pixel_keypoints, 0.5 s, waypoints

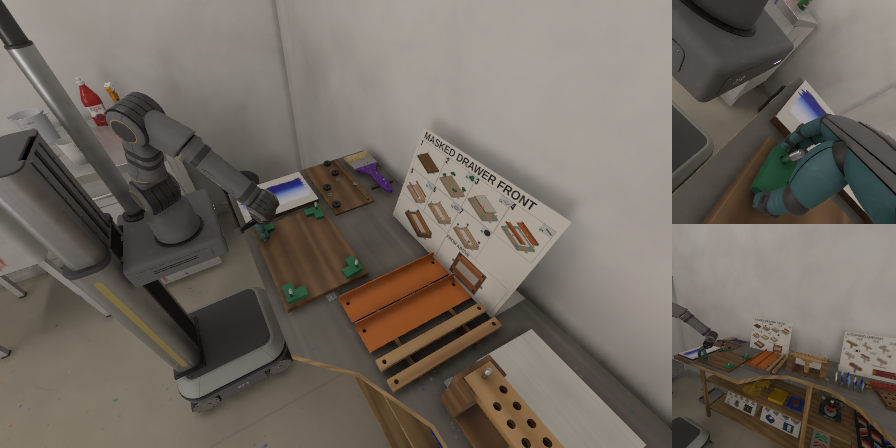R -230 25 944, 5 71 71, -45 -61 64, 48, tips 13 9 104, 17 69 105, 3 70 105. Base. Camera 703, -5 -71 -71

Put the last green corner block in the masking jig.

R416467500430524494422499505t500492500i501508500m500509500
